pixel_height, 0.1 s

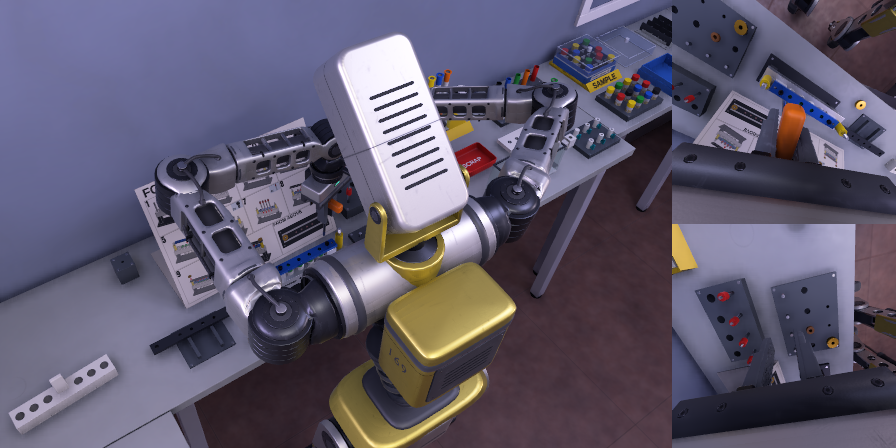R 183 1044 1051, 0 100 0, 56 0 -83, 26. L 10 990 871, 0 100 0, -59 0 -81, 15. Base. Camera 1216, 2 76 65, 100 -3 0

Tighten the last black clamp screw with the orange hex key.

R398172172 L328213221500466500485 B500500500
